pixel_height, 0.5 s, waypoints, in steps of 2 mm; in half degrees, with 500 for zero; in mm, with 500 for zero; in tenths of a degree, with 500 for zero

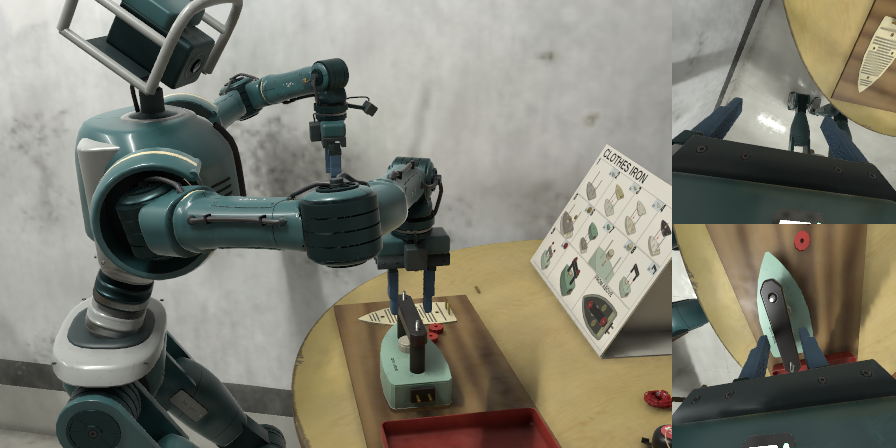R 99 542 1089, -1 100 0, 100 1 9, 42. L -22 459 1538, 0 100 1, 10 1 -99, 110. Base. Camera 1467, -1 35 94, 100 4 0

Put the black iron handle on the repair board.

R410321447500499500500 L332174504 B500500500
